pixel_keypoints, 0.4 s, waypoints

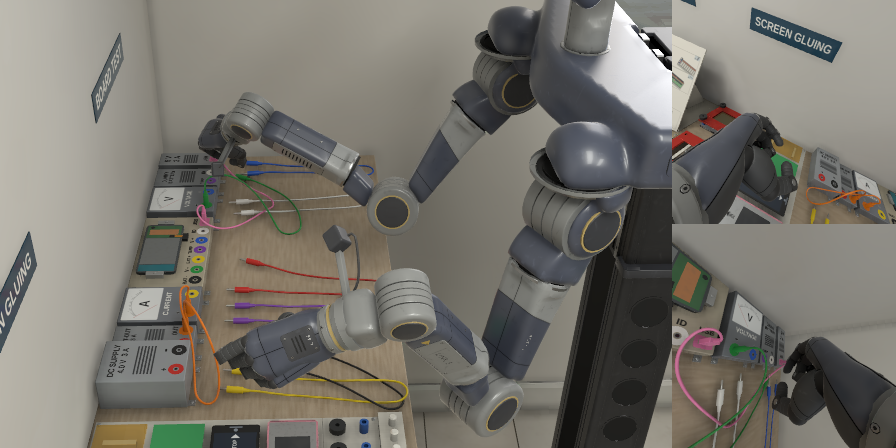R -216 -127 1791, 20 42 88, -88 -32 36, 6, tips 18 31 106, 18 62 108, 6 43 74, -10 40 66, -22 39 60. L -120 152 1143, -52 15 84, 76 -35 54, 14, tips 17 -27 106, 17 -68 108, 6 -44 74, -10 -40 66, -21 -39 60. Base. Camera 999, 1 -84 -55

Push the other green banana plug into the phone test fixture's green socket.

R385330523405401508397391513t500500500i500500500m500500500r500500500l500500500 L451668500419665501395684499t499500500i500500500m500500500r500500500l500500500 B500500500
